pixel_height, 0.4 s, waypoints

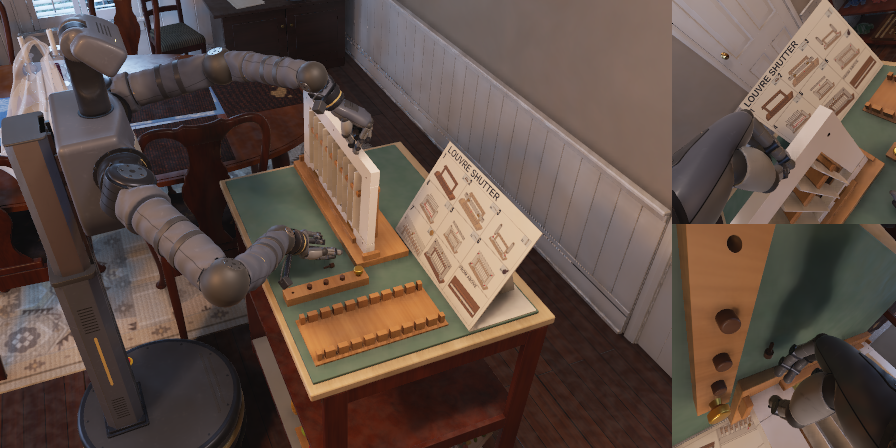R -16 1125 1278, 90 34 29, -44 62 65, 23, tips 15 28 124, 24 66 125, 6 66 126, -10 40 66, -22 39 59. L 44 874 1386, 1 100 0, -100 1 2, 0, tips 8 -43 122, 18 -45 123, 6 -44 66, -10 -41 59, -22 -40 54. Base. Camera 1191, -1 63 78, 100 1 0

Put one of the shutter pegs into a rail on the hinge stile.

R323259060485504533501t500501500m500500500r500500500l500500500 L357154301500500502500t508492498i501505498m500500501r500500500l500500500 B500500500
